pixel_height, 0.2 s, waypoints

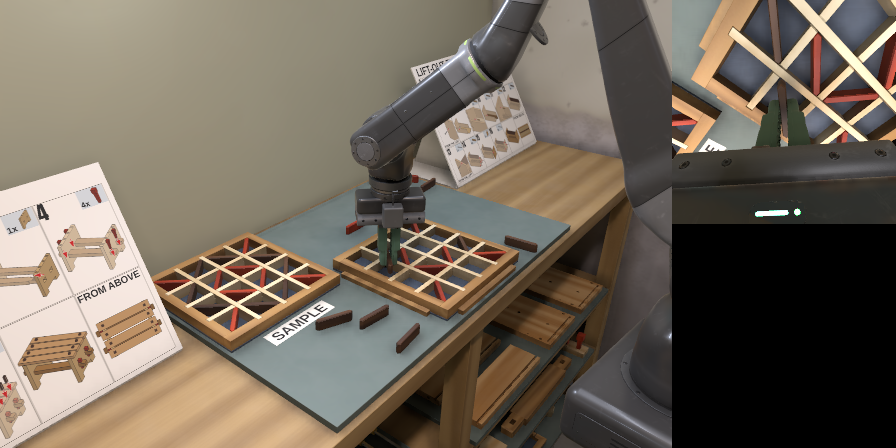R 84 519 886, 0 100 -1, 100 0 6, 7. Base. Camera 575, -1 46 89, 100 1 0

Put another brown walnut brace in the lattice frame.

R387256056500500500493
